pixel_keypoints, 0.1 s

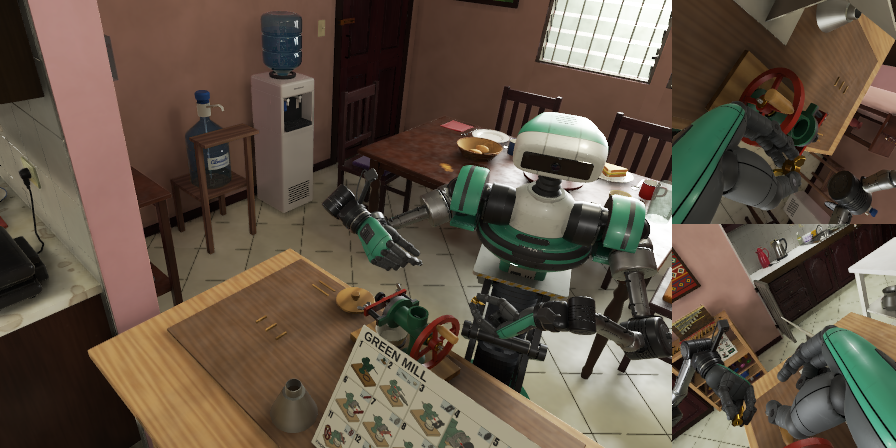R 177 73 1069, 86 46 20, -4 47 -88, 12, tips 15 28 124, 16 66 125, 6 43 74, -10 40 66, -22 39 59. L 332 185 1118, -58 -46 67, 41 -88 -25, 10, tips 15 -33 124, 24 -57 125, 6 -59 125, -10 -43 56, -22 -42 51. Base. Camera 1026, 4 -85 -52

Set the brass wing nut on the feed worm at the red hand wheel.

Rt500500500i500500500m500500500r500500500l500500500 L688702498647647499642658497t501488497i499505498m500505498r500501500l500500500 B500500500
